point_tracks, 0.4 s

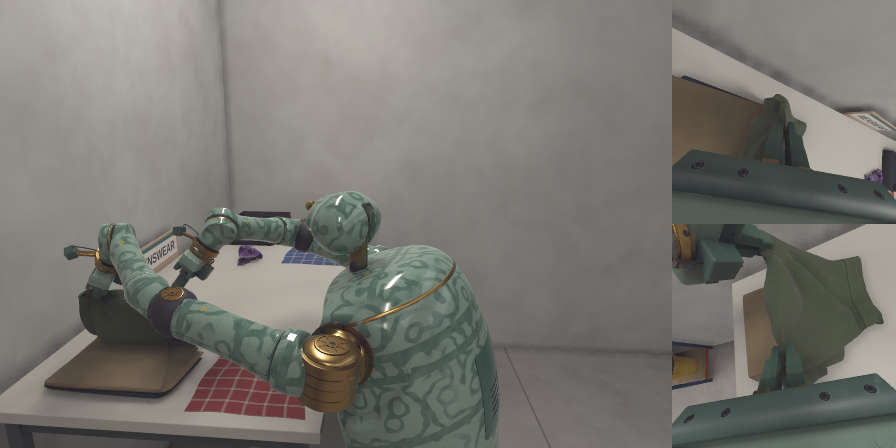R -403 173 1220, -59 80 7, 6 -5 100, 7. L -587 167 1229, -49 63 60, 7 -66 75, 5. Base. Camera 1436, 0 -97 -25
0: (199.0, 254.4, 1.212)
1: (168.8, 294.3, 1.207)
2: (173.1, 292.2, 1.234)
10: (108.4, 262.4, 1.157)
11: (100.0, 286.6, 1.239)
12: (95.6, 294.4, 1.220)
base: (0.000, 0.000, 0.000)

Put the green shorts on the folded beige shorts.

0: (194.9, 264.1, 1.183)
1: (165.5, 304.6, 1.187)
2: (169.8, 301.4, 1.213)
10: (101.2, 272.4, 1.133)
11: (94.8, 296.5, 1.216)
12: (91.3, 303.0, 1.201)
